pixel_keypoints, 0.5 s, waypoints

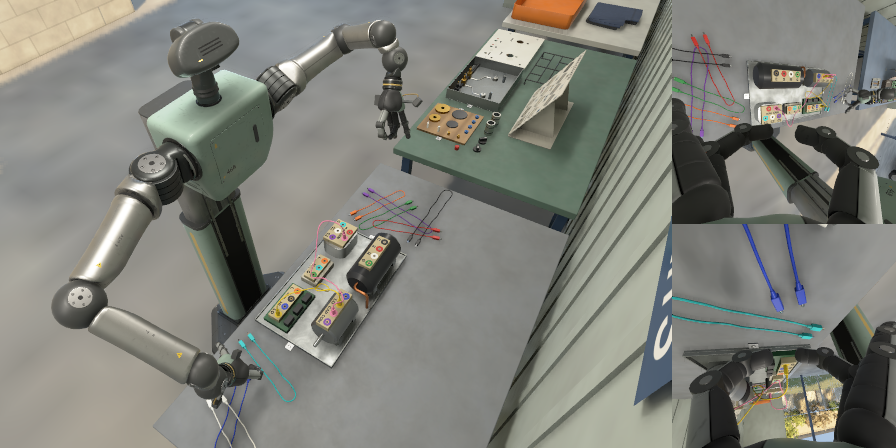R -257 400 1223, 15 15 98, -94 -30 19, 22, tips 0 -21 129, 23 101 131, 0 19 131, -23 95 135. L 160 -261 1330, -6 96 26, -54 18 -82, 22, tips 0 21 129, 23 -103 129, 0 -19 130, -23 -100 132. Base. Camera 1247, -4 -66 -75

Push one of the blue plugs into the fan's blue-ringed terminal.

R398725515417717516403714512t500501500i500503497m500500499r500504496 L554313500546373497554373503t500501500i500500500m500500500r500496496 B500499500
